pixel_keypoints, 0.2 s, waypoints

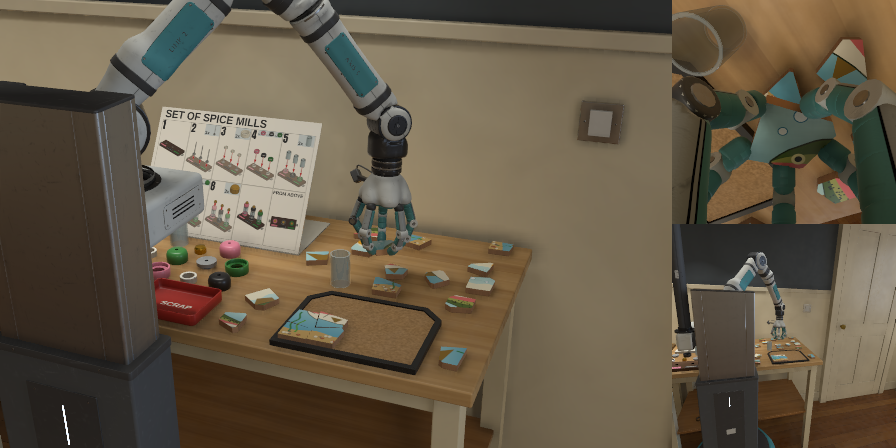R 93 40 1632, -3 94 34, 94 14 -31, 48, tips 0 -32 146, 30 -10 146, 20 28 146, -18 24 146, -30 -11 146. Base. Camera 781, -1 -92 -40

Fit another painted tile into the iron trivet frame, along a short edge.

R527447479512530479535540476t500508497i490504496m493488496r508491496l509505497 B501500500
